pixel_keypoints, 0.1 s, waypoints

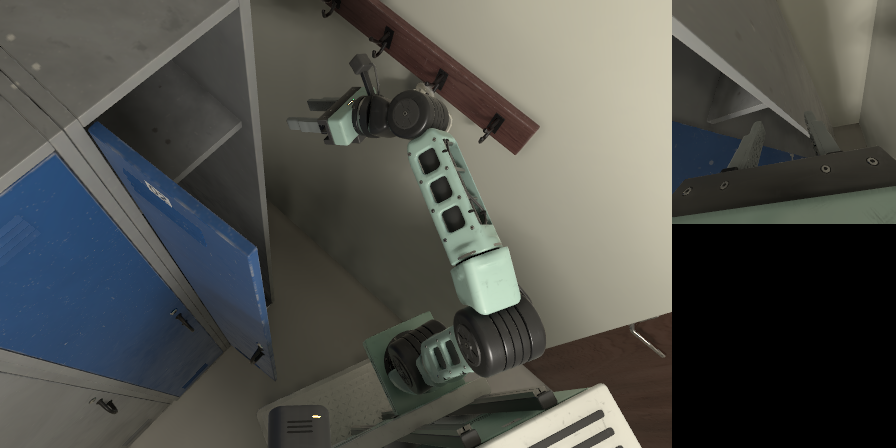R -54 -192 989, -80 -14 58, 53 -62 58, 53. Camera 2594, 8 -33 -94

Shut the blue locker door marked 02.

R509316402441344423464310418
